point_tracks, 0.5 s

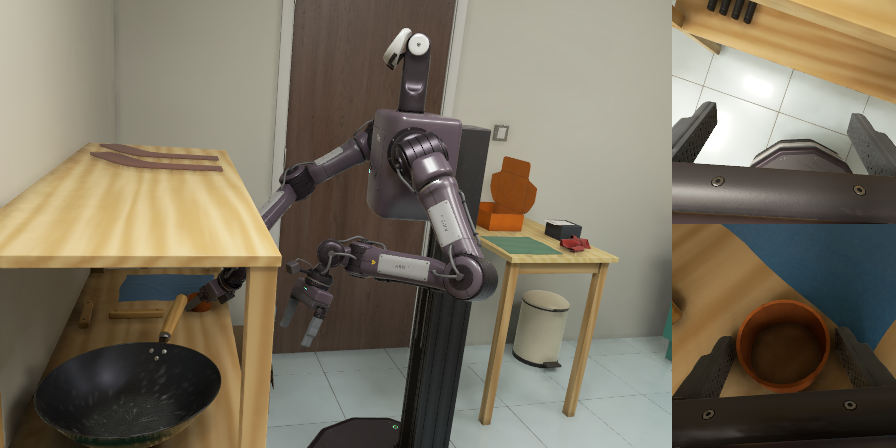R -395 226 1558, -72 51 47, 44 -19 88, 84. L -98 260 1298, -41 91 -1, -50 -22 84, 110. Base. Camera 1409, 9 -96 -25
0: (224.8, 282.0, 1.502)
1: (186.6, 306.7, 1.512)
2: (210.3, 295.4, 1.604)
10: (314.9, 285.1, 1.299)
11: (283.3, 320.6, 1.353)
12: (306.7, 341.3, 1.244)
base: (0.000, 0.000, 0.000)

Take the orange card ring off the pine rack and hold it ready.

0: (225.0, 282.3, 1.502)
1: (187.5, 306.7, 1.515)
2: (209.8, 296.0, 1.601)
